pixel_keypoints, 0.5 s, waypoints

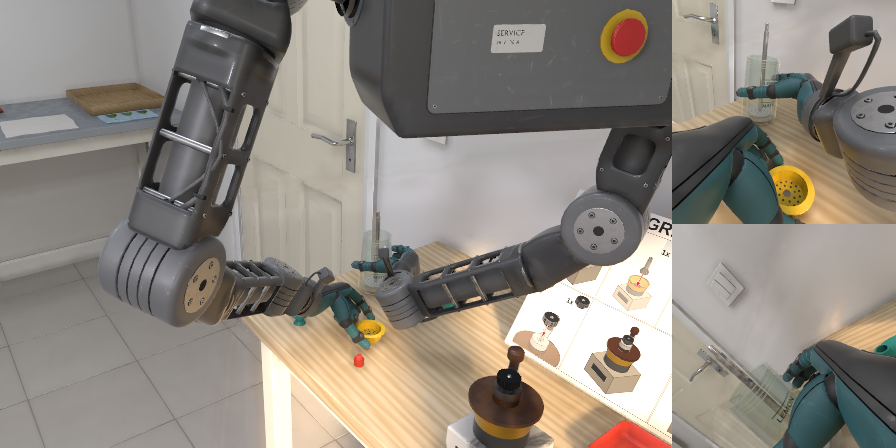R 86 70 1219, -56 -12 82, 82 -24 53, 88, tips 15 -5 124, 21 98 125, 4 99 125, -12 99 122. L 56 190 1082, 65 73 21, -17 41 -90, 47, tips 15 -4 124, 15 -89 125, 6 -43 74, -10 -41 66. Base. Camera 635, 1 -91 -41

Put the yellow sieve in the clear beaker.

R580565500521559501560540499t500500500i500500500m500500500r500500500 L487584500527666505531641495t500492500i501510500m500500500r500500500 B500500500
